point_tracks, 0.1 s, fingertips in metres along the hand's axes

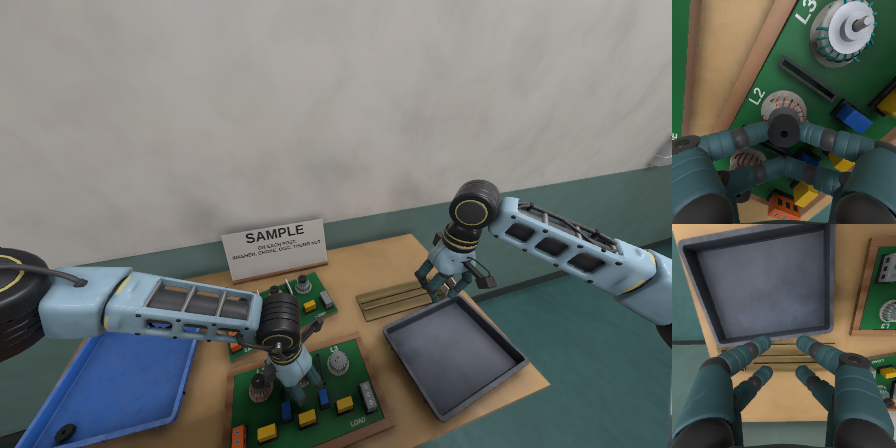R 231 146 504, 0 81 58, -96 16 -23, 24, tips 19 -20 131, 19 20 131, -19 20 131, -19 -21 131. L -91 335 483, 0 81 58, 75 39 -53, 18, tips 19 17 108, 19 -17 108, -19 -4 107, -19 5 106. Base. Camera 588, 0 -81 -58
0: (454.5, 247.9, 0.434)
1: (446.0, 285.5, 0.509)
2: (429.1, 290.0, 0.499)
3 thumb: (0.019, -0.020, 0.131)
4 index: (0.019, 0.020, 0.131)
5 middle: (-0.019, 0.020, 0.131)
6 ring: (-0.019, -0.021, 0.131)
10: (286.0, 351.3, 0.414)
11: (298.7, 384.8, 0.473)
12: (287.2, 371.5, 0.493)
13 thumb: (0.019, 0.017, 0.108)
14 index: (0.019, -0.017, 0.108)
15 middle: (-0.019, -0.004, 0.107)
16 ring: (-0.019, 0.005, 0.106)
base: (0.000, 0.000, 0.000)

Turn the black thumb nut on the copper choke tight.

0: (454.4, 247.9, 0.434)
1: (446.0, 285.5, 0.509)
2: (429.1, 290.0, 0.499)
4 index: (0.019, 0.021, 0.131)
10: (284.0, 347.7, 0.418)
11: (293.1, 380.3, 0.479)
12: (289.8, 369.4, 0.496)
13 thumb: (0.019, 0.003, 0.097)
14 index: (0.019, 0.003, 0.090)
15 middle: (-0.019, 0.013, 0.090)
16 ring: (-0.019, -0.012, 0.089)
